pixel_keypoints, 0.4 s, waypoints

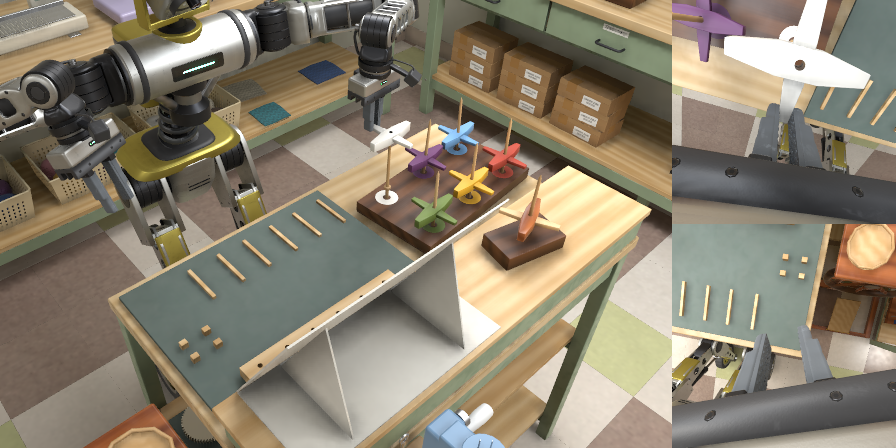R -362 -42 1074, 33 80 49, -45 60 -67, 29. L 77 -215 1380, -1 74 67, -69 48 -54, 11. Base. Camera 964, 0 -74 -67

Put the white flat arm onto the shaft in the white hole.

R244368500 L537316527531390528538384524 B500500500
